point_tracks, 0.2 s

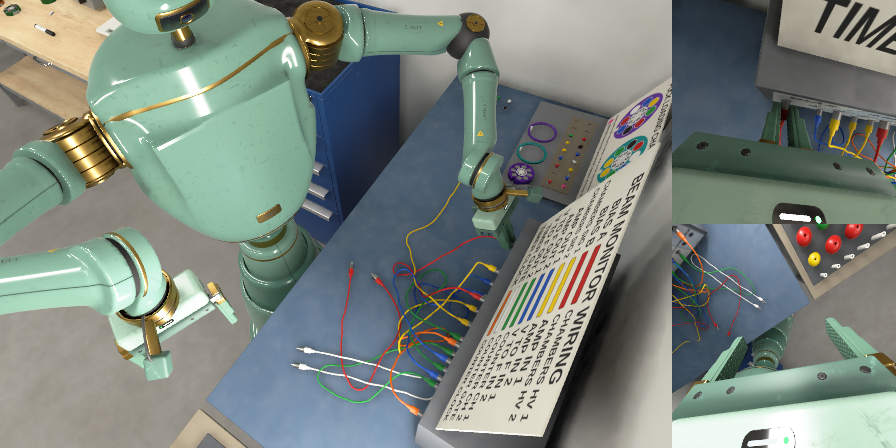R -206 164 630, 11 56 82, -83 51 -23, 110. L 379 37 969, 47 69 55, -57 72 -41, 11. Base. Camera 993, -11 -56 -82
0: (153.6, 303.3, 0.531)
1: (231.5, 311.9, 0.645)
2: (149.7, 363.6, 0.615)
10: (491.8, 200.9, 0.903)
11: (503.7, 244.8, 0.963)
12: (509.5, 234.6, 0.976)
base: (0.000, 0.000, 0.000)

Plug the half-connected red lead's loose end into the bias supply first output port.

0: (155.0, 304.2, 0.531)
1: (232.6, 312.6, 0.645)
2: (150.8, 364.3, 0.615)
10: (494.4, 202.2, 0.902)
11: (508.1, 244.3, 0.963)
12: (511.8, 237.7, 0.971)
